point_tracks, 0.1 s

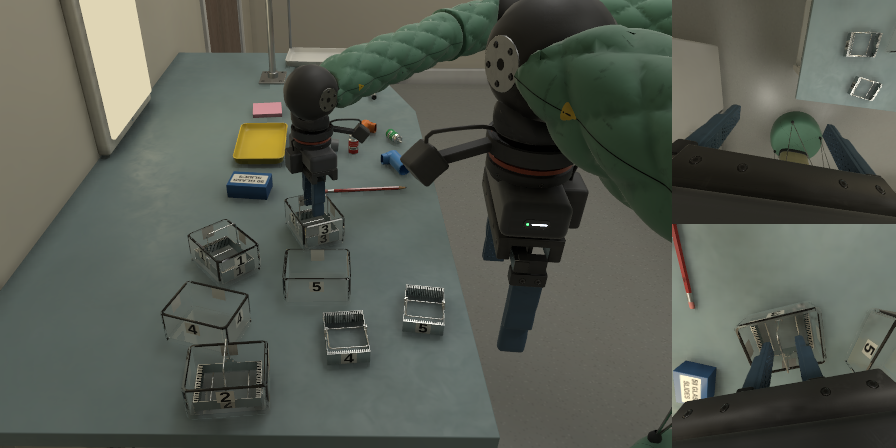R -40 -36 1040, 0 83 56, 39 51 -76, 30. L 148 58 516, 0 83 56, 11 -56 82, 110. Camera 615, 0 -83 -56
0: (311.3, 142.1, 0.973)
1: (307.9, 196.2, 1.059)
2: (318.0, 209.7, 1.021)
10: (526.4, 168.7, 0.449)
11: (493.2, 244.8, 0.569)
12: (512.1, 340.6, 0.462)

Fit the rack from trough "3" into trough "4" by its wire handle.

0: (311.3, 141.8, 0.973)
1: (310.8, 199.9, 1.048)
2: (314.8, 205.3, 1.033)
10: (526.2, 168.7, 0.449)
11: (492.9, 244.9, 0.569)
12: (511.9, 340.6, 0.462)
